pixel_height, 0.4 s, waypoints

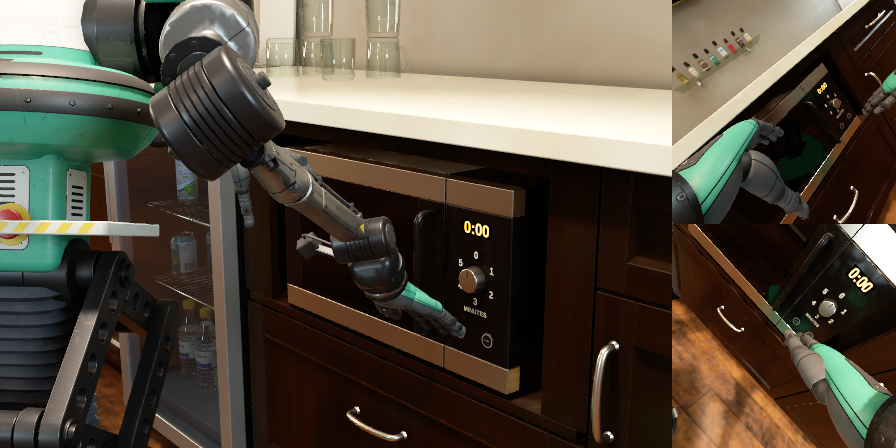R 77 467 1137, -2 100 0, 60 1 80, 30, tips 55 104 74, 27 144 97, 4 154 102, -18 145 97, -40 123 85. L -94 297 1396, 46 88 8, -87 47 -13, 96, tips 15 12 123, 21 -106 124, 4 -106 125, -12 -107 121, -28 -104 102. Camera 536, 0 23 97, 100 2 0

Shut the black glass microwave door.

done
